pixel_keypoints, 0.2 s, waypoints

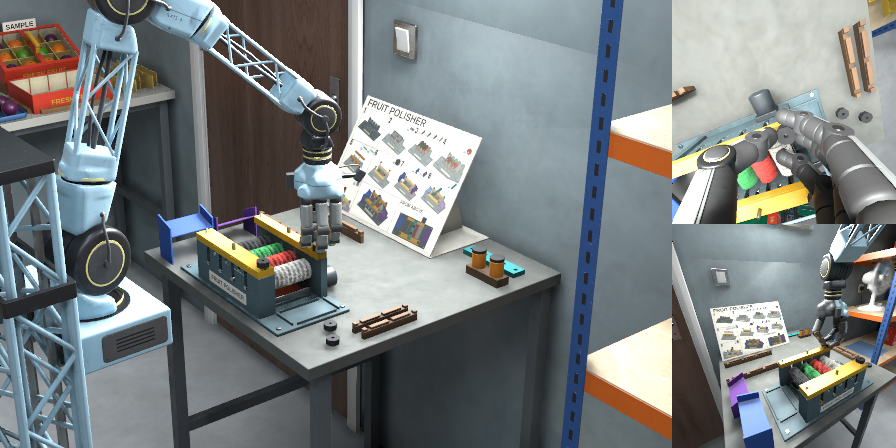R -38 32 2339, 0 92 39, 20 38 -90, 22, tips 0 -20 175, 30 -2 174, 0 25 178, -30 0 174. Base. Camera 1104, 0 -92 -40

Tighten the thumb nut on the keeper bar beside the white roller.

R483442499483517497483525502t500517493i500500499m500485495r500500501
